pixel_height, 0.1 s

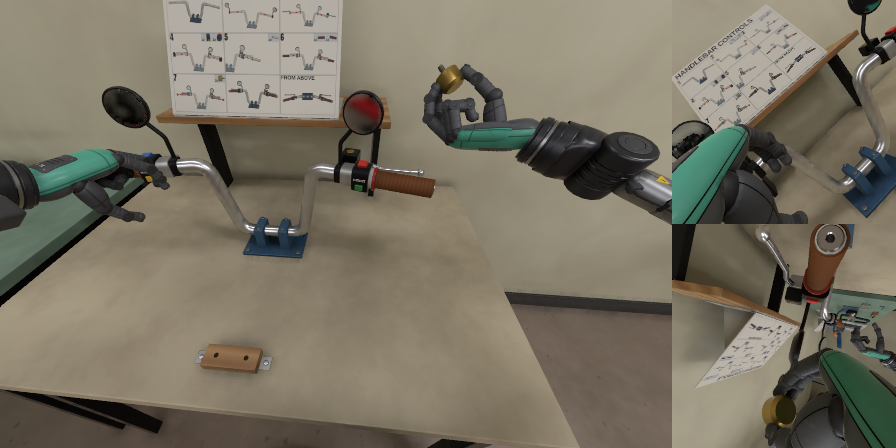R 177 89 421, -38 -66 65, -76 62 19, 26, tips 15 26 124, 23 67 125, 7 68 124, -10 43 56, -22 42 51. L -330 248 349, 18 88 44, -34 47 -81, 51, tips 15 -14 125, 24 -79 126, 6 -80 125, -10 -40 66, -21 -40 60. Base. Head 3 34. Camera 525, 0 66 75, 100 1 0

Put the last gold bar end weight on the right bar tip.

R460099415517499479485t503530488i497481493m499484493r500500500l500500500 L147198277500500500499t500500500i500500500m500499500r500500500l500500500 B500500500
